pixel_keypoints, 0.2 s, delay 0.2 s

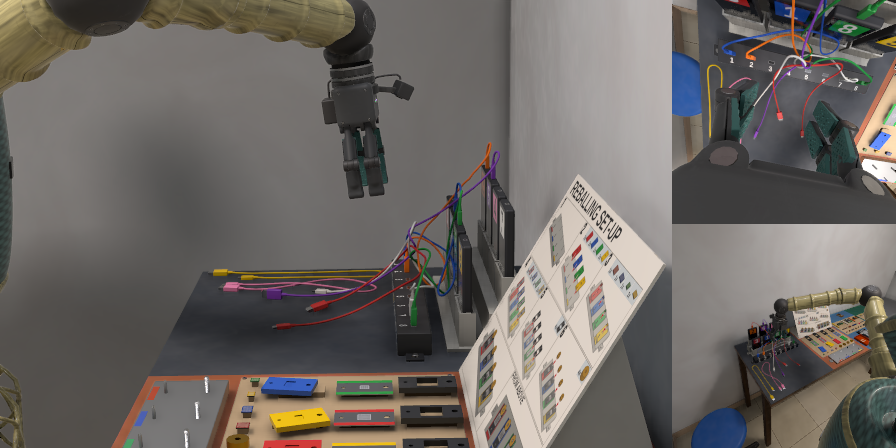R 47 -63 1655, 15 96 22, -11 24 -97, 72. Base. Camera 521, -3 -97 -23

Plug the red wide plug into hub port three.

R508342503519451505512472500 B500500500
